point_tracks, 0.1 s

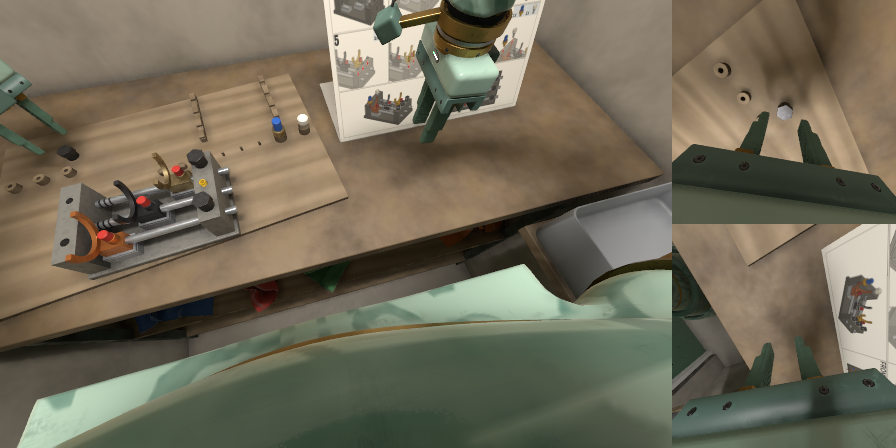R 138 -153 380, -1 40 91, -15 -91 40, 30. L -536 -159 450, 1 40 91, 38 -85 37, 41. Base. Camera 1253, 0 -40 -91
0: (460.6, 40.4, 0.270)
1: (428.6, 136.6, 0.370)
2: (419.2, 112.5, 0.390)
10: (-51.6, 73.6, 0.340)
11: (56.8, 124.8, 0.461)
12: (29.3, 148.7, 0.438)
base: (0.000, 0.000, 0.000)

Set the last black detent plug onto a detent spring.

0: (460.9, 40.4, 0.270)
1: (428.8, 136.8, 0.370)
2: (419.4, 112.6, 0.390)
10: (-45.0, 77.2, 0.345)
11: (59.6, 126.2, 0.467)
12: (33.9, 150.5, 0.444)
